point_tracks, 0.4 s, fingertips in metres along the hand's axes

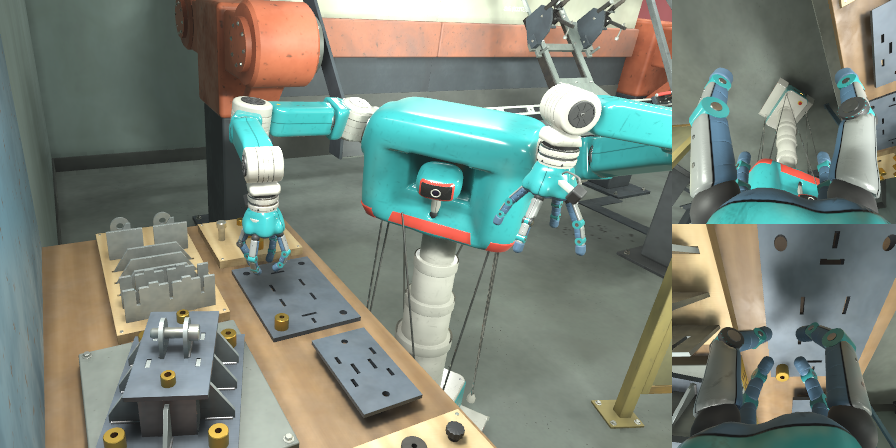R -149 80 1080, -5 90 43, 95 18 -26, 39, tips 0 -26 123, 26 0 123, 0 26 123, -27 0 123. L 344 16 899, -7 90 42, -68 27 -68, 126, tips 0 73 123, 73 0 123, 0 -73 123, -73 0 123. Base. Camera 616, 7 -90 -43
0: (262.3, 208.9, 1.028)
1: (249.6, 259.2, 1.088)
2: (275.9, 265.0, 1.073)
3 thumb: (0.000, -0.026, 0.123)
4 index: (0.026, 0.000, 0.123)
5 middle: (0.000, 0.026, 0.123)
6 ring: (-0.027, 0.000, 0.123)
10: (553.7, 165.7, 0.848)
11: (517.6, 245.1, 0.849)
12: (553.5, 221.1, 0.949)
13 thumb: (0.000, 0.073, 0.123)
14 index: (0.073, 0.000, 0.123)
15 middle: (0.000, -0.073, 0.123)
16 ring: (-0.073, 0.000, 0.123)
base: (0.000, 0.000, 0.000)

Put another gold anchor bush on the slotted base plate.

0: (249.3, 190.2, 1.099)
1: (237.6, 238.3, 1.159)
2: (262.2, 243.7, 1.144)
4 index: (0.027, 0.000, 0.123)
5 middle: (0.000, 0.027, 0.123)
6 ring: (-0.027, 0.000, 0.124)
10: (553.6, 165.7, 0.848)
11: (517.6, 245.0, 0.849)
12: (553.4, 221.1, 0.949)
